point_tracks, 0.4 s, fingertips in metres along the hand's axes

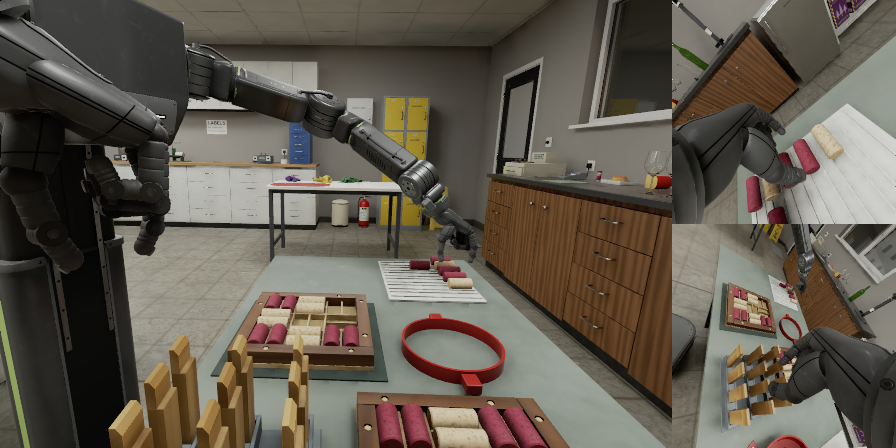R -140 13 210, -1 98 21, 64 -15 75, 15, tips 12 20 104, 13 60 105, 5 36 62, -9 34 55, -18 32 50. L 278 78 790, -3 98 20, -100 -3 1, 36, tips 13 -6 105, 13 -73 106, 5 -37 62, -8 -34 56, -18 -33 50. Base. Camera 301, 2 -98 -21
0: (79.0, 30.1, 0.184)
1: (72.0, 250.3, 0.196)
2: (138.4, 238.7, 0.223)
3 thumb: (0.012, 0.020, 0.104)
4 index: (0.013, 0.060, 0.105)
5 middle: (0.005, 0.036, 0.062)
6 ring: (-0.009, 0.034, 0.055)
7 little: (-0.018, 0.032, 0.050)
10: (460.2, 205.4, 0.766)
11: (442.8, 256.3, 0.790)
12: (467.2, 257.0, 0.790)
13 thumb: (0.013, -0.006, 0.105)
14 index: (0.013, -0.073, 0.106)
15 middle: (0.005, -0.037, 0.062)
16 ring: (-0.008, -0.034, 0.056)
17 little: (-0.018, -0.033, 0.050)
base: (0.000, 0.000, 0.000)

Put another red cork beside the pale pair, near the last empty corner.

0: (78.6, 30.1, 0.184)
1: (71.8, 250.2, 0.197)
2: (137.9, 238.6, 0.223)
3 thumb: (0.013, 0.020, 0.104)
7 little: (-0.017, 0.033, 0.049)
10: (460.4, 207.6, 0.765)
11: (443.1, 258.4, 0.790)
12: (467.5, 259.1, 0.790)
16 ring: (-0.008, -0.034, 0.055)
17 little: (-0.017, -0.033, 0.050)
